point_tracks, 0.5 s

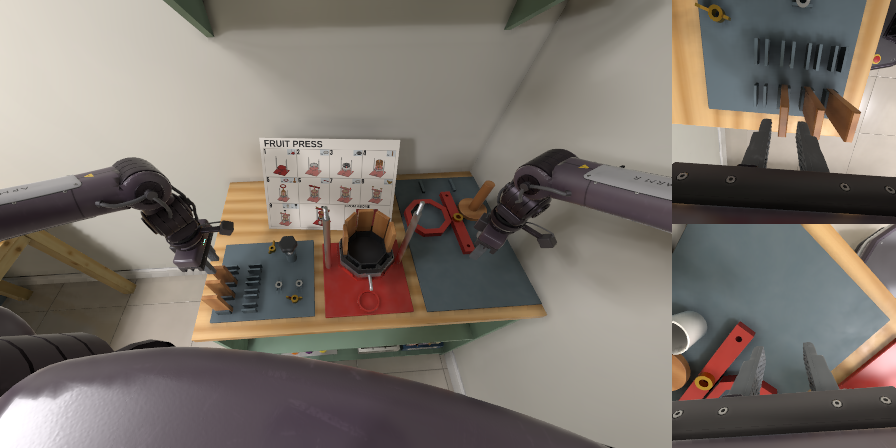R 388 68 687, 0 58 82, -65 62 -44, 40. L -317 102 646, 0 58 82, 7 81 -58, 26. Base. Head 11 54. Camera 730, 0 -58 -82
0: (501.3, 222.7, 0.589)
1: (481.9, 241.0, 0.700)
2: (472.9, 255.5, 0.674)
10: (189.1, 238.1, 0.548)
11: (209.2, 271.2, 0.633)
12: (213.1, 255.0, 0.659)
base: (0.000, 0.000, 0.000)
head: (0.196, 0.950)

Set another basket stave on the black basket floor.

0: (501.3, 222.6, 0.590)
1: (481.8, 240.9, 0.701)
2: (473.0, 255.5, 0.675)
10: (195.6, 245.2, 0.573)
11: (214.2, 276.1, 0.658)
12: (217.7, 260.3, 0.685)
